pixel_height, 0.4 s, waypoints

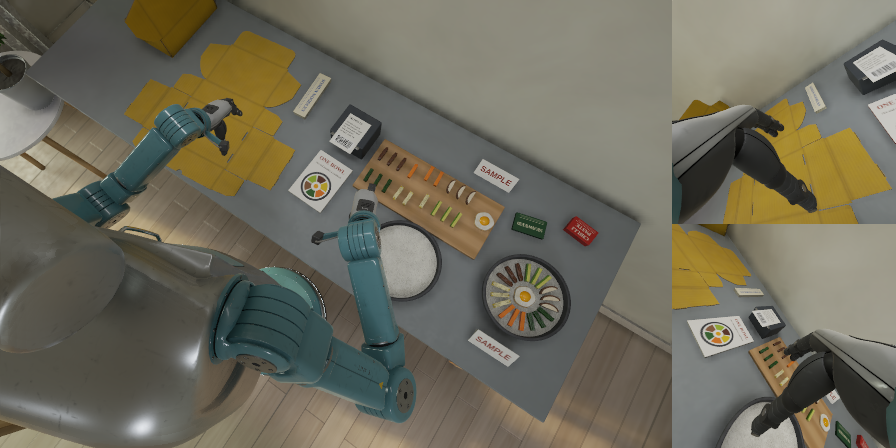R 23 842 250, 0 100 0, 23 0 97, 96, tips 15 -12 123, 21 106 124, 4 106 125. L -317 849 490, 0 100 0, -23 0 -97, 96, tips 15 12 123, 21 -106 124, 4 -106 125. Base. Camera 1066, -4 96 26, 100 5 0

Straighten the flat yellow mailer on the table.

R359214224500500500500 L229130216500500500500 B513586487
